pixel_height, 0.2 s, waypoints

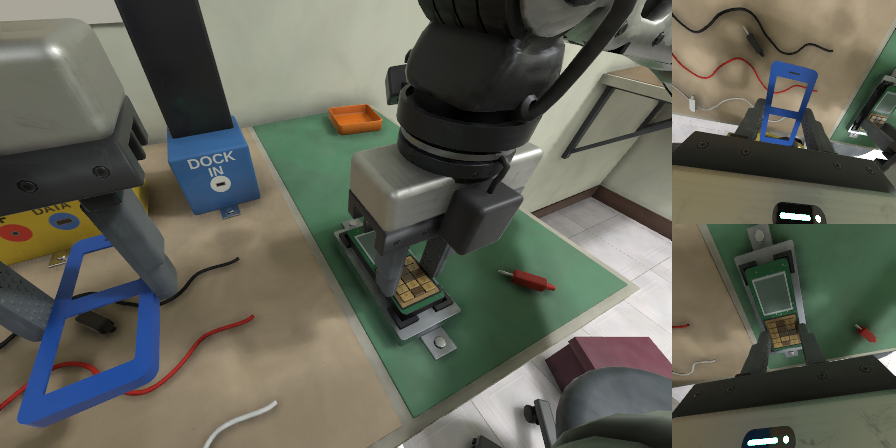R 68 201 146, 0 100 0, 91 0 41, 39. L -134 135 82, 0 100 0, 91 0 42, 51. Base. Head -15 44. Camera 242, 0 70 72, 100 0 0

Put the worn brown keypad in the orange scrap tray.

R409271039500500500500 L100292107500500500485 B500500500
